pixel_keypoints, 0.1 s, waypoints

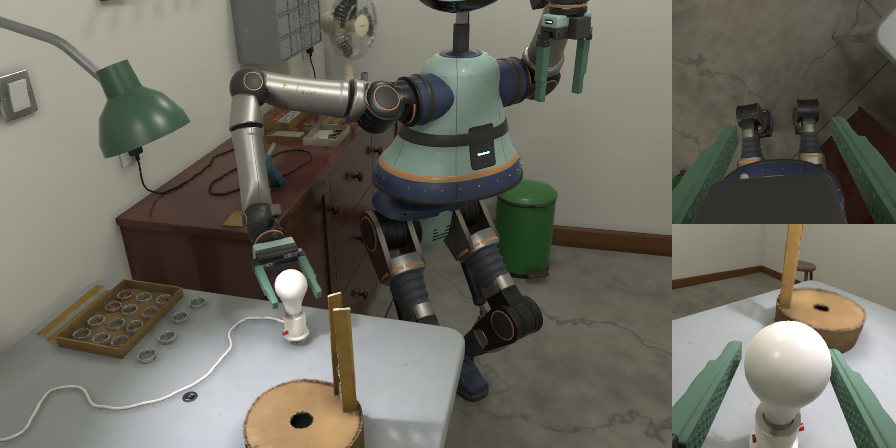R -74 131 1107, 38 61 -69, -92 19 -33, 72. L 414 -247 1130, 6 89 45, -89 25 -38, 80. Camera 719, -6 -89 -45

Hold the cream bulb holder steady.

R440559510483614510436631510 L727200500
